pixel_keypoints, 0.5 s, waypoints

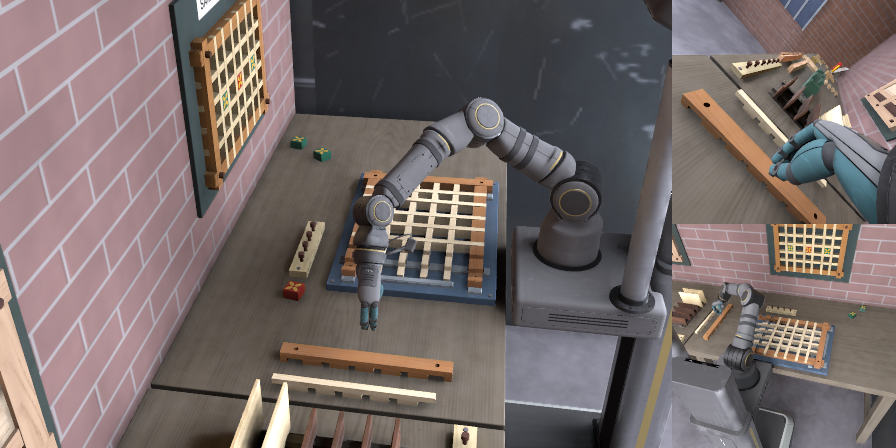R 69 192 1554, 2 84 54, -18 54 -82, 0, tips 13 34 105, 18 46 105, 3 45 105. Base. Camera 1072, -2 -84 -54

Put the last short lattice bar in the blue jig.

R528609500531667509526696490t500481500i500518500m500520500 B500500500
